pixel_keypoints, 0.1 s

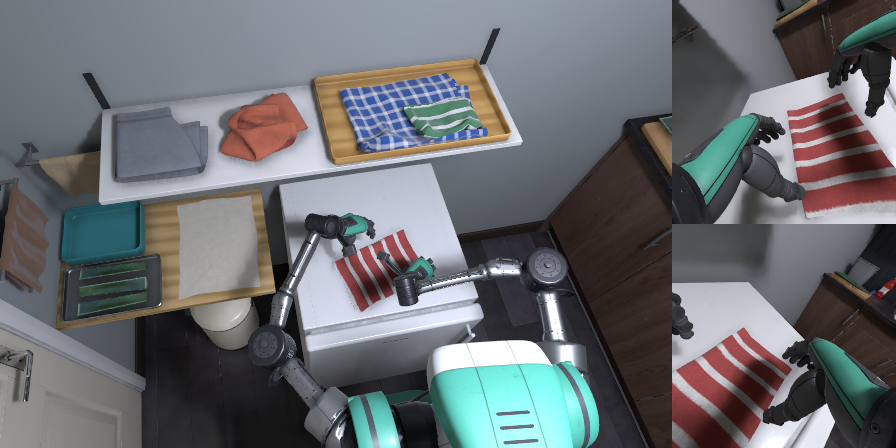R 213 145 1370, -16 27 95, 77 -57 29, 83, tips 15 -2 125, 21 96 126, 4 97 126, -13 97 122, -27 94 107. L 67 60 1387, 9 55 83, -77 56 -29, 84, tips 15 3 125, 21 -96 125, 4 -97 126, -13 -97 122, -28 -96 107. Base. Camera 1360, 4 -47 -88

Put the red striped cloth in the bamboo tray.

R580563504554590503579558503t500500500i500500500m500500500r500500500l499504498 L525495508511542509542515506t500500500i500499501m500500500r500500500l500498500 B500500500
